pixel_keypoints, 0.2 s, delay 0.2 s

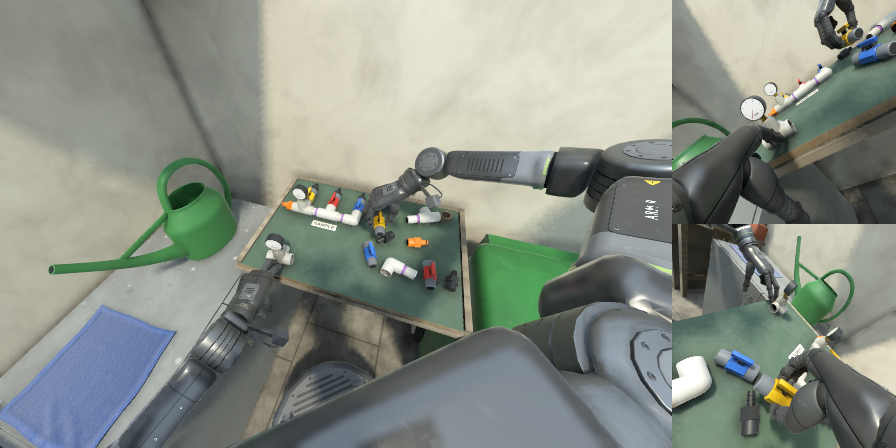R 129 -6 672, 0 65 76, -100 -2 2, 26, tips 16 26 124, 23 67 125, 6 66 125, -10 43 56, -22 42 51. L -173 172 618, 5 27 96, -10 96 -26, 96, tips 15 12 123, 23 -106 124, 6 -106 125, -10 -40 66, -22 -39 60. Base. Head -20 49. Camera 599, 0 -65 -76

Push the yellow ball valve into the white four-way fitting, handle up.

R510452500513497500503495501t504533487i498483494m499484493r500499500l500500500 L420591501t500500500i499500500m500500500r500500500l500500500 B500500500
